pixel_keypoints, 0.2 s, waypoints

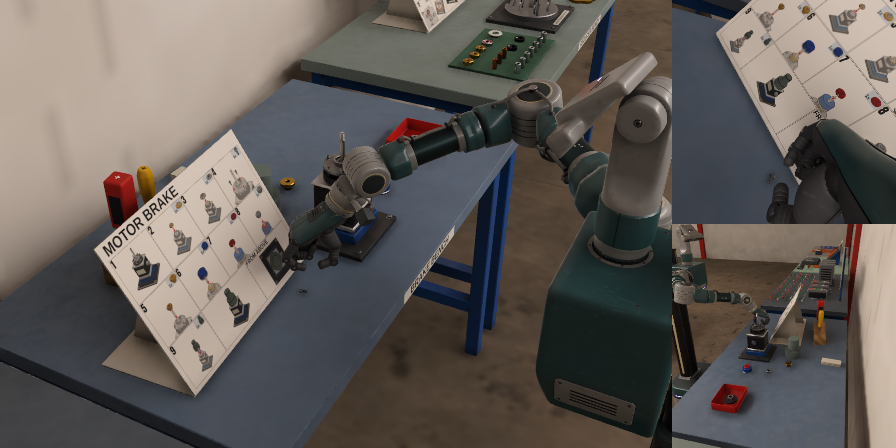R -44 86 1592, 1 82 57, -99 9 -11, 11, tips 17 29 107, 18 65 108, 6 44 74, -10 40 66, -21 39 60. Base. Camera 1803, -2 -82 -57

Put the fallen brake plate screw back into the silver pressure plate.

R473490501482565503467571500i500500499m500500500r500500500l501500500 B500500500
